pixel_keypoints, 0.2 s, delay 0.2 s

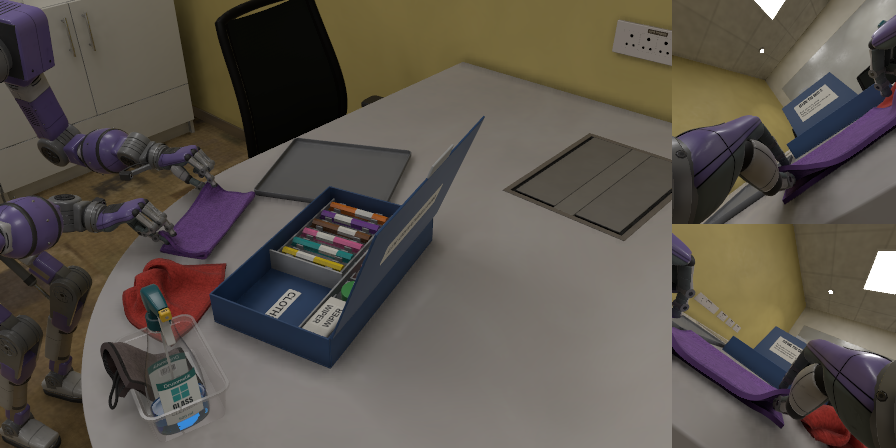R -355 24 1444, 78 59 21, 59 -58 -56, 3, tips 15 34 124, 16 60 125, 6 44 72, -10 41 63. L -296 -90 1607, 72 68 8, -55 50 66, 3, tips 15 -34 124, 16 -59 126, 6 -44 71, -10 -41 65. Base. Camera 847, -4 -83 -56

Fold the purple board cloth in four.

R274461504319518505325506503t500497500i500502500m500500501r500499502 L327385503362443505368432502t500503500i500497500m500501504r500500501 B500500500
